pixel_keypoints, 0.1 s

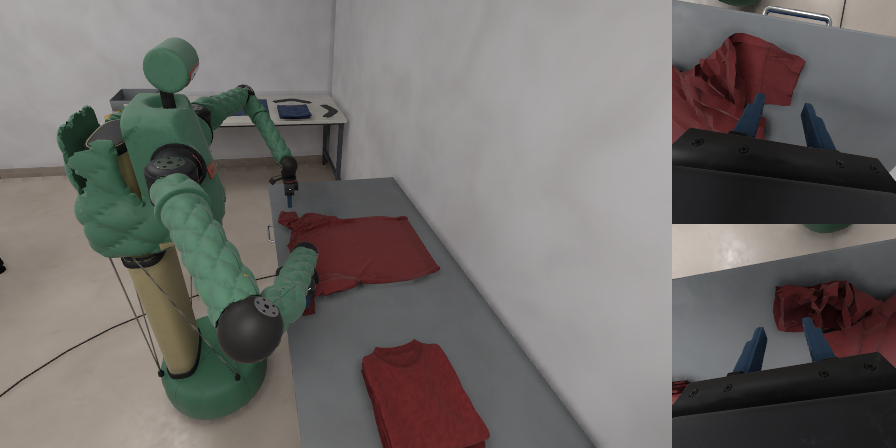R -112 269 1226, -5 81 58, -30 -57 76, 48. L -238 -112 1741, -6 81 58, -13 -58 80, 48. Base. Camera 1814, 5 -81 -58

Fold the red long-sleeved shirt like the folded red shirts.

R466582515470628514464607513 L451444509452468509451479509 B500500500
